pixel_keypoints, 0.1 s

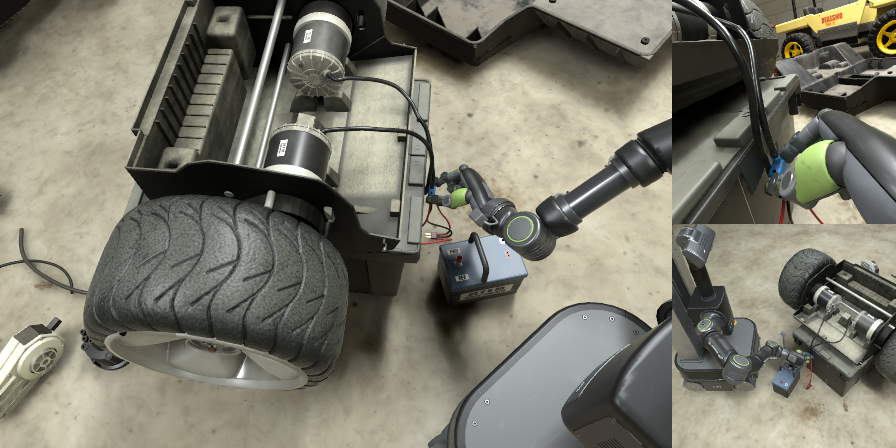R 187 -64 998, -73 11 67, 20 -91 37, 8, tips 16 32 114, 21 62 112, 7 51 61, -12 48 55, -26 45 51. Camera 1119, -10 -47 -88

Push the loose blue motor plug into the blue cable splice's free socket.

R658432499598455501599441498t506526490i501484495m500500500r500500500l500500500
